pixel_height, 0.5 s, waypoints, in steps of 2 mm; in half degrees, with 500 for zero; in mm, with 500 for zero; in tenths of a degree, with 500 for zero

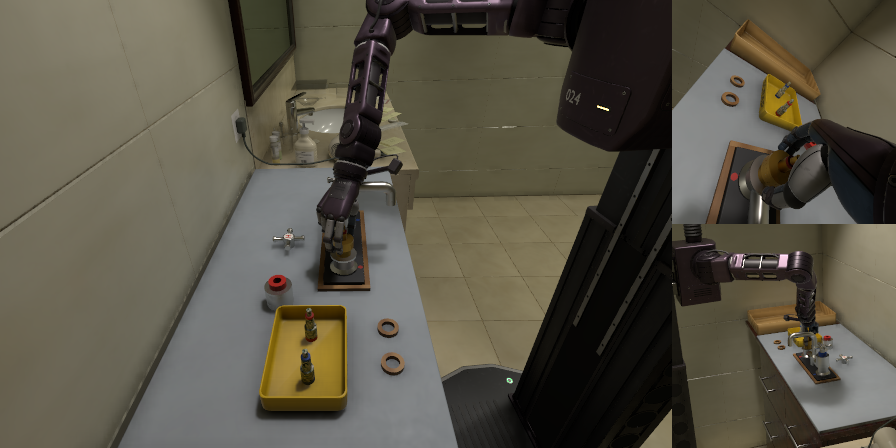R 2 407 574, 0 100 0, -48 0 -87, 46, tips 12 10 104, 20 69 105, 6 69 105, -8 34 55, -18 33 50. Base. Camera 1321, -2 54 84, 100 3 0

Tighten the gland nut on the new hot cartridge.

R342239457500508500485t500505500i500491500m500491500r500500498l500500500 B500500500
